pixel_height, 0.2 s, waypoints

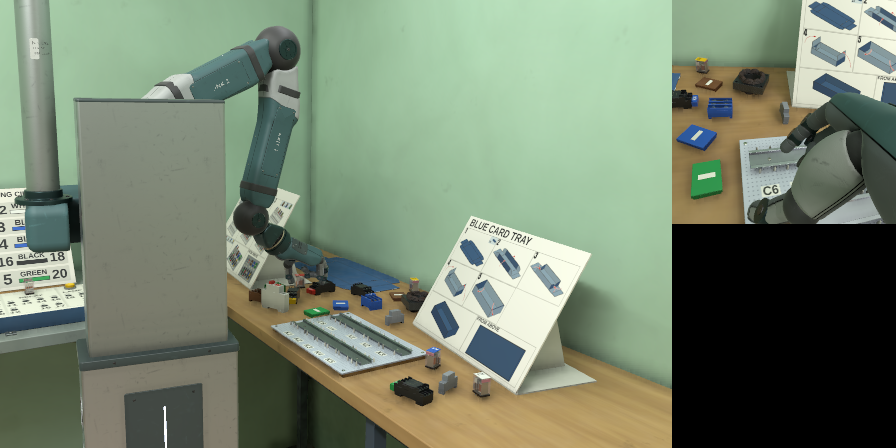R -61 434 1563, 1 85 53, 100 0 -3, 37, tips 15 11 125, 15 83 126, 6 44 74. Base. Camera 556, 0 19 98, 100 -2 0

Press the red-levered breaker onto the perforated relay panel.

R306279122500500500501t500500500i501500500m500500500 B512500548
